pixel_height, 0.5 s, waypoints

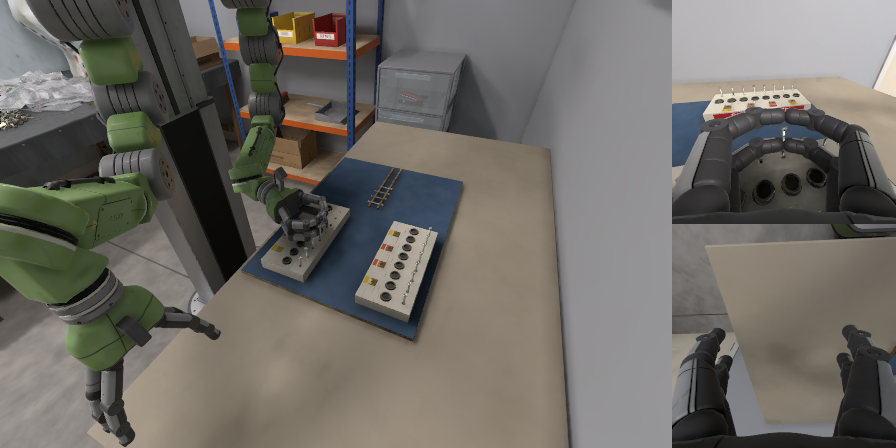R -249 425 185, 16 98 -8, 45 0 90, 126, tips 18 -74 147, 18 74 147, -18 74 147, -18 -74 147. L -46 440 496, 75 11 -65, -65 0 -76, 0, tips 18 7 130, 18 -6 130, -18 -7 131, -18 7 131. Base. Camera 516, -2 66 75, 100 3 0

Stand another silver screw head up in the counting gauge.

R165372091500500501500 L320230064t500498499i500502499m500504498r500496498 B500501500
